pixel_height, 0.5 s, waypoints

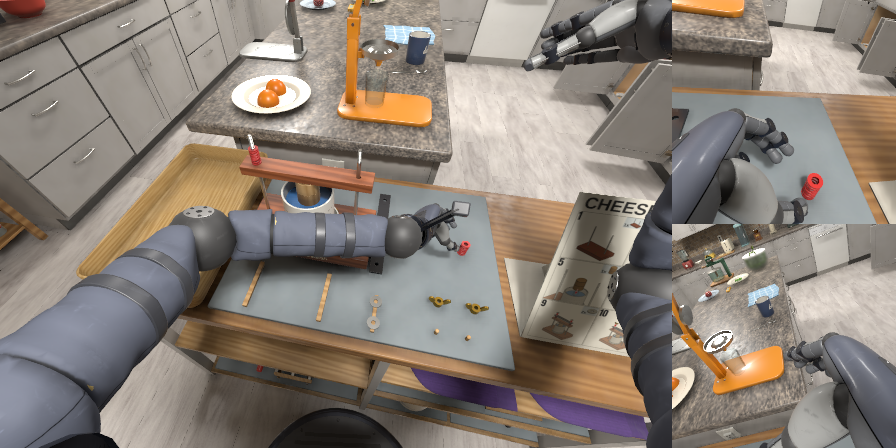R 292 158 450, -67 58 46, 57 0 82, 96, tips 15 -12 123, 21 106 124, 4 106 125, -13 107 122, -28 104 102. L 260 520 393, 71 71 -3, -4 0 -100, 44, tips 15 -17 125, 24 -76 125, 6 -76 126, -10 -40 66, -21 -39 60. Base. Head 2 51. Camera 598, 0 77 63, 100 0 0

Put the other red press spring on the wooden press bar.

R541048439501500501500t500500500 L459240058500500500488t500495500i500503500m500505499r500499500l500500500 B500500499 E500500
